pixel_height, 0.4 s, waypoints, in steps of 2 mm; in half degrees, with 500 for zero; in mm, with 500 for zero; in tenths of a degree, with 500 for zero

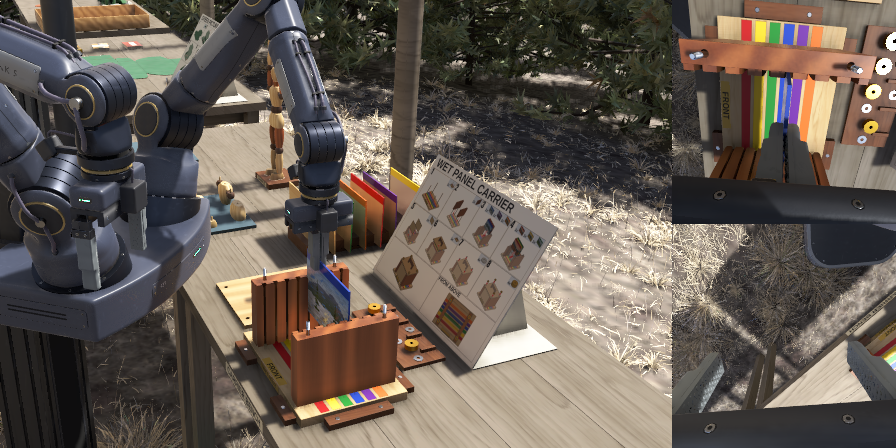R -280 488 961, 0 100 0, 27 0 96, 110. L -17 653 1291, 0 100 0, 91 0 42, 2. Base. Camera 1629, 1 41 91, 100 -2 0

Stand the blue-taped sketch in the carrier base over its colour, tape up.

R115258571 L317286462500500500498 B500500500
